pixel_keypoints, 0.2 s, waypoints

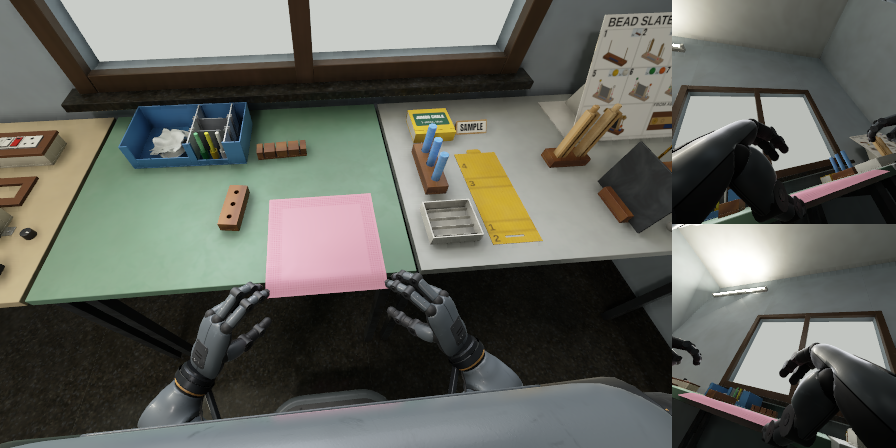R 111 140 575, -75 -32 58, -7 -84 -55, 64, tips 17 6 124, 27 87 125, 6 87 124, -13 41 66. L -137 157 562, 64 -41 65, 0 85 53, 64, tips 17 -7 124, 27 -87 124, 6 -87 125, -13 -40 67. Base. Camera 1364, 0 -57 -82

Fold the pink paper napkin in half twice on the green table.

R608675556551635545554598532t499500500i500500500m500500500r500500499 L378707558434651549427612529t500500500i500500500m500500500r500500500 B500500500
